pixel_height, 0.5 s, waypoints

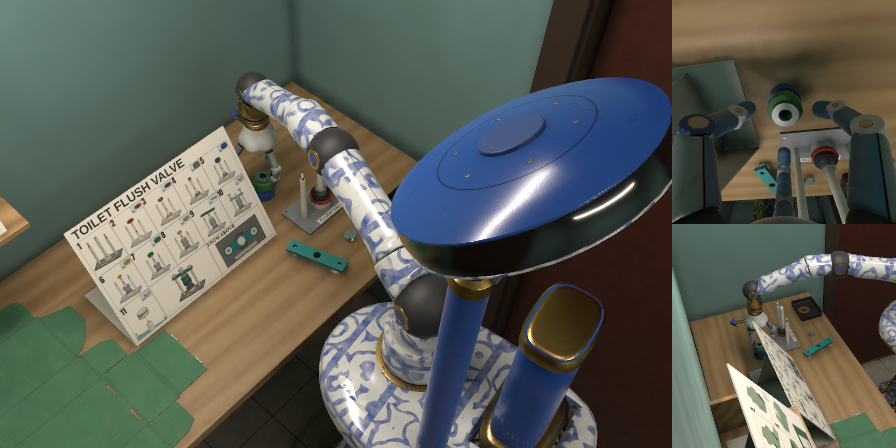R -177 1377 1279, 0 100 0, 98 0 18, 73, tips 0 -44 147, 38 22 147, -38 22 146. Base. Camera 1472, 0 78 63, 100 0 0

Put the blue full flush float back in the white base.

R263185026500500500501t500500500i501500500m499500500 B500500500
